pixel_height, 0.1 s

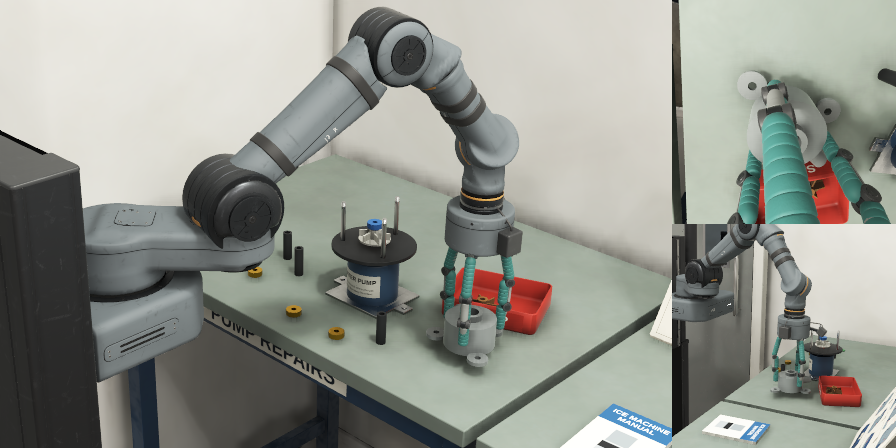R 225 856 1511, -1 100 0, -98 -1 -18, 78. Base. Camera 912, 1 42 91, 100 -2 0

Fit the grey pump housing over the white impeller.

R471306084500500500490 B500500500
